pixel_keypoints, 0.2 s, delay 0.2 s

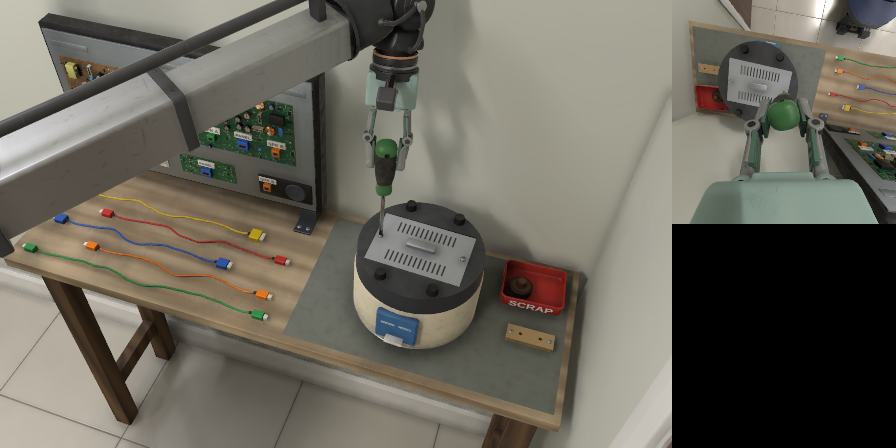R 75 -100 1006, -5 88 48, -99 -11 9, 32. Base. Camera 986, 0 -68 -73

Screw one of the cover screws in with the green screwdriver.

R568289499555405501544398503 B500500500
